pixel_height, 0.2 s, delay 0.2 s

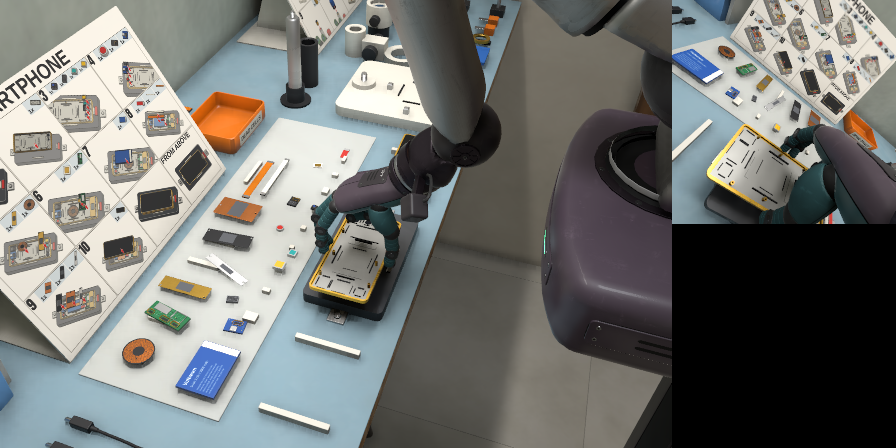R 33 618 644, -1 100 1, -94 -1 35, 74, tips 15 2 125, 23 91 125, 7 91 125, -10 42 56, -22 42 51. Camera 674, 0 66 75, 100 -1 0

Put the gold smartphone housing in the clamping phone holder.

R363244031500499499486t501516501i500492501m500493500r500500500l501499500
